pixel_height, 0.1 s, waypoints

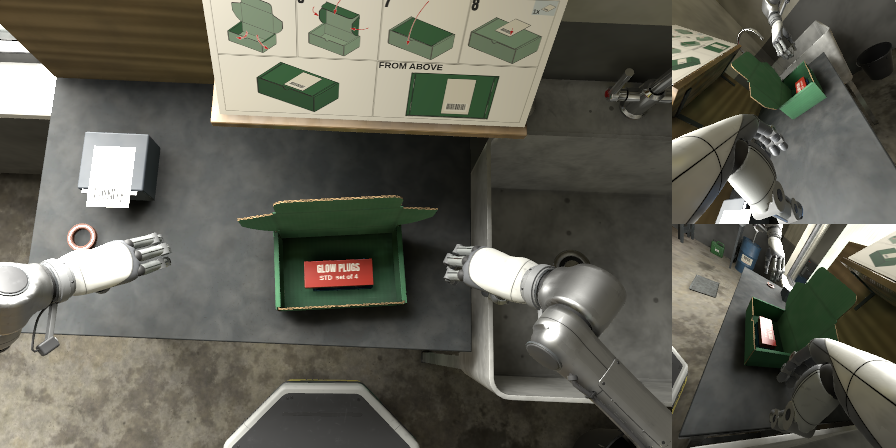R 235 963 95, 0 100 0, -86 0 51, 40, tips 14 23 134, 25 79 136, 6 79 135, -11 80 131. L -332 977 127, 4 98 21, -93 11 -35, 75, tips 11 -5 134, 25 -96 136, 7 -97 136, -11 -97 132. Base. Camera 1079, 1 98 20, 100 -1 0

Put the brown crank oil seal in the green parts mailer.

R471283116500500501499t500500500i500500499 L117255092502518502499t500500500i500500500m500500500r500500500 B500500500
